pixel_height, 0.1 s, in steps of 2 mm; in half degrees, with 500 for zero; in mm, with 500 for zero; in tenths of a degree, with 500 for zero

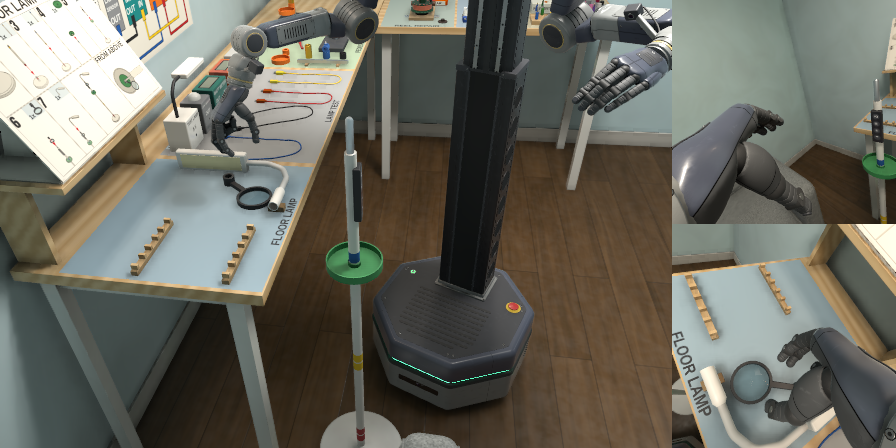R -255 639 1184, 27 96 -10, -87 20 -44, 53, tips 15 13 124, 24 80 126, 7 81 126, -10 40 66, -21 39 60. L 432 455 935, -63 77 -7, 54 50 68, 96, tips 15 12 123, 21 -106 124, 4 -106 125, -13 -107 122, -28 -104 102. Base. Camera 1604, -3 60 80, 100 5 0

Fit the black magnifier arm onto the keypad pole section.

R231146471510514506501t500500500i500500500m500501500r500500500l500500500 L587104575 B500500500
